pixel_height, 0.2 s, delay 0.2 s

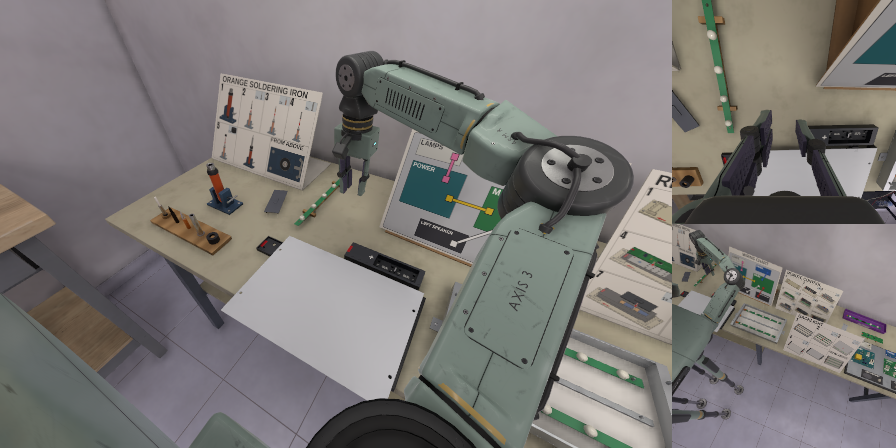R 44 383 532, 0 100 -1, 86 0 -51, 30. Base. Camera 528, 0 70 72, 100 0 0

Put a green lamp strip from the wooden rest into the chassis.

R330180099501500500500 B500500500
